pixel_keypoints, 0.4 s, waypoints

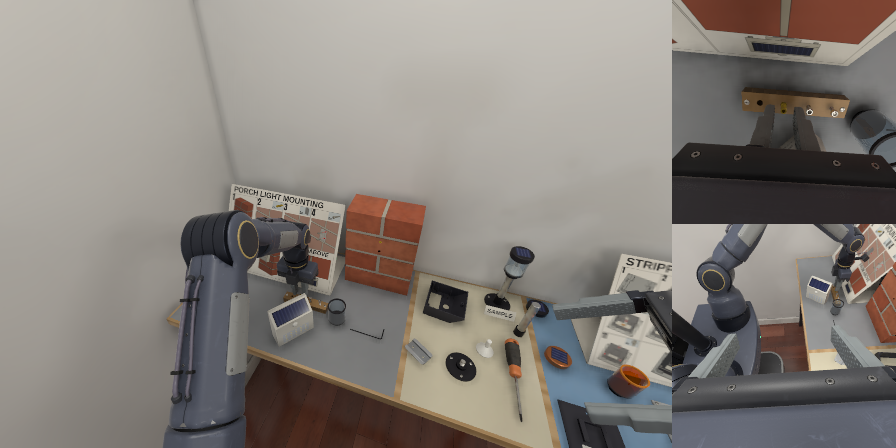R 272 145 316, -79 29 54, 32 -57 76, 110. L -111 209 883, 0 81 59, 94 20 -27, 22. Base. Camera 746, 0 -81 -59

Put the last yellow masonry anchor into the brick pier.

R887686499766789499726624499 L460562509470606508457600508
